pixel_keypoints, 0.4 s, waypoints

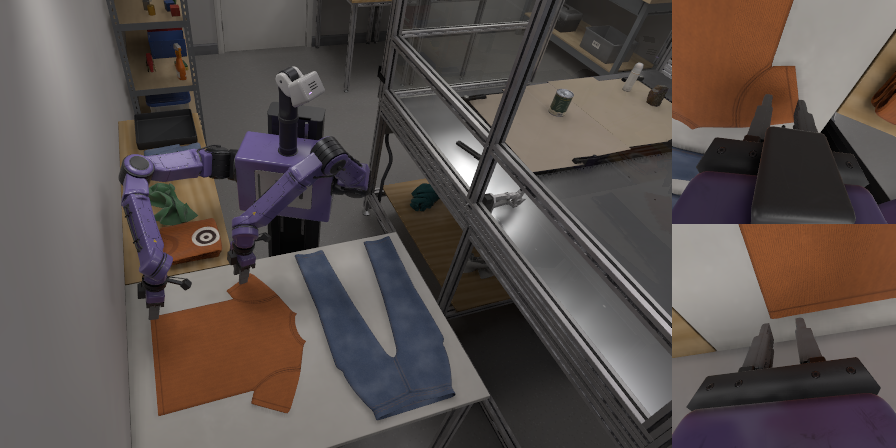R -558 263 1470, -27 73 63, 32 69 -66, 33. L -315 170 1588, -19 75 64, -52 -63 58, 33. Base. Camera 1329, 7 -71 -70

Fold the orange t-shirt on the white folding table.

R313607521320632526321652526 L406552526407579529410594531 B500500500
